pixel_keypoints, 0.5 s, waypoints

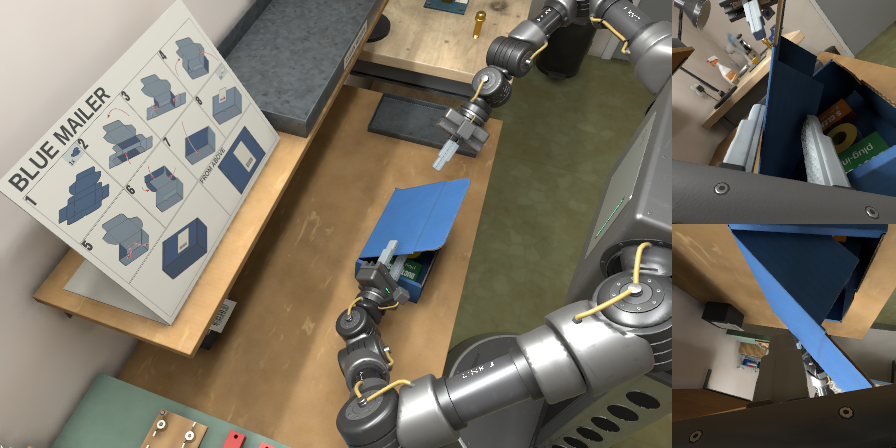R 239 -138 1182, -55 82 17, 84 54 7, 0. L 136 62 1129, 44 -73 53, 51 69 51, 33. Base. Camera 1073, 0 -59 -80

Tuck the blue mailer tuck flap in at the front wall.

R632390424596456431603464430 L538604500564551499555530502 B500500500
